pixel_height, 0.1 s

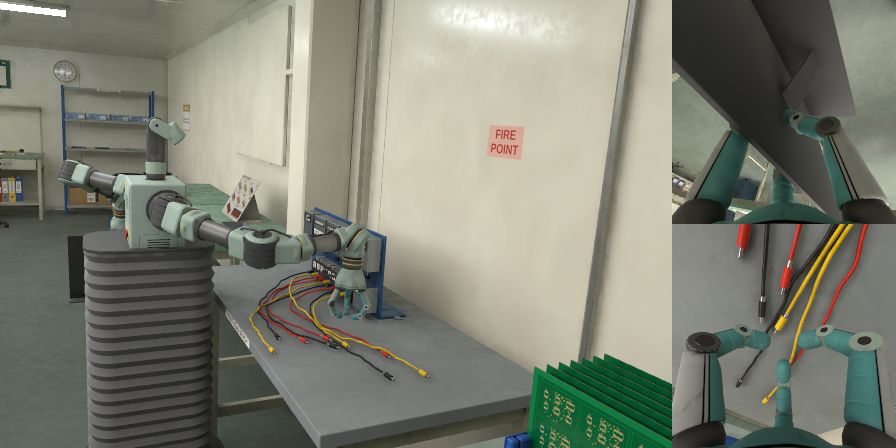R 64 564 1571, -4 100 -8, 85 7 52, 34, tips 0 -25 132, 22 12 133, -22 12 133. L -938 599 2451, -12 97 23, 41 25 -87, 0, tips 0 7 146, 5 -6 146, -4 -6 145. Base. Camera 650, 1 18 98, 100 -6 0

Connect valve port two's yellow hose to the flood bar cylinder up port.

R347335034502501510501t500500500i500500500m500500500 L120244055500500500558t500463468i461526451m538526454 B500500500
